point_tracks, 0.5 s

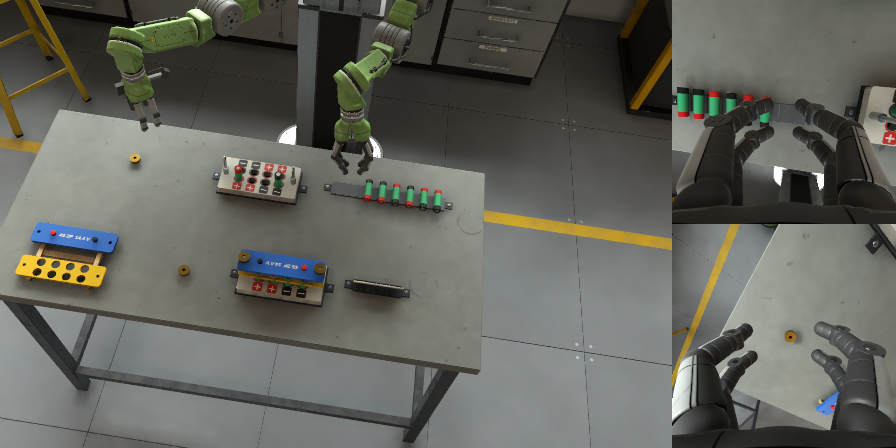R -524 -300 1800, -6 53 84, 50 75 -44, 68, tips 18 -42 146, 18 42 147, -18 42 147, -18 -42 147. L 46 -156 1779, 3 78 63, -100 -2 7, 23, tips 19 19 147, 18 -20 147, -18 -20 147, -18 19 146. Base. Camera 1548, 6 -53 -84
0: (135.2, 82.1, 1.699)
1: (137.8, 102.7, 1.819)
2: (149.6, 124.4, 1.780)
3: (0.018, -0.042, 0.146)
4: (0.018, 0.042, 0.147)
5: (-0.018, 0.042, 0.147)
6: (-0.018, -0.042, 0.147)
10: (351.5, 126.6, 1.704)
11: (344.1, 165.1, 1.781)
12: (359.9, 165.4, 1.778)
13: (0.019, 0.019, 0.147)
14: (0.018, -0.020, 0.147)
15: (-0.018, -0.020, 0.147)
16: (-0.018, 0.019, 0.146)
base: (0.000, 0.000, 0.000)

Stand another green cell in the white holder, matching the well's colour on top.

0: (135.2, 82.2, 1.698)
1: (137.9, 102.8, 1.819)
2: (149.7, 124.5, 1.780)
10: (369.8, 153.2, 1.725)
11: (360.9, 179.9, 1.828)
12: (376.1, 181.4, 1.824)
14: (0.018, -0.020, 0.146)
15: (-0.018, -0.019, 0.146)
16: (-0.018, 0.020, 0.146)
